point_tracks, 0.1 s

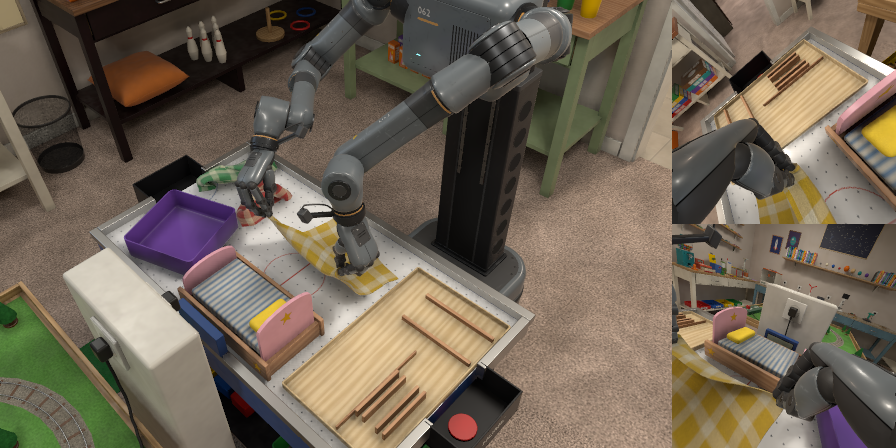R -157 -31 1404, 23 89 40, -63 45 -64, 0, tips 14 43 122, 24 48 124, 6 50 127, -13 47 121. L 15 91 1286, -28 45 85, -65 -74 18, 0, tips 16 -39 124, 24 -50 125, 6 -47 125, -13 -47 121. Base. Camera 1070, -4 -72 -69
0: (251.3, 160.4, 1.356)
1: (269.2, 207.5, 1.410)
2: (263.0, 211.3, 1.398)
3: (0.014, 0.043, 0.122)
4: (0.024, 0.048, 0.124)
5: (0.006, 0.050, 0.127)
6: (-0.013, 0.047, 0.121)
10: (360.3, 242.4, 1.184)
11: (339.3, 263.2, 1.288)
12: (345.6, 270.4, 1.284)
13: (0.016, -0.039, 0.124)
14: (0.024, -0.050, 0.125)
15: (0.006, -0.047, 0.125)
16: (-0.013, -0.047, 0.121)
base: (0.000, 0.000, 0.000)

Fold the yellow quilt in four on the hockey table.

0: (250.3, 160.9, 1.355)
1: (268.3, 208.0, 1.410)
2: (262.1, 211.8, 1.397)
3: (0.020, 0.063, 0.113)
4: (0.023, 0.035, 0.119)
5: (0.006, 0.040, 0.121)
10: (360.3, 242.5, 1.184)
11: (339.2, 263.3, 1.288)
12: (345.5, 270.5, 1.284)
13: (0.020, -0.063, 0.113)
14: (0.023, -0.035, 0.118)
15: (0.006, -0.040, 0.121)
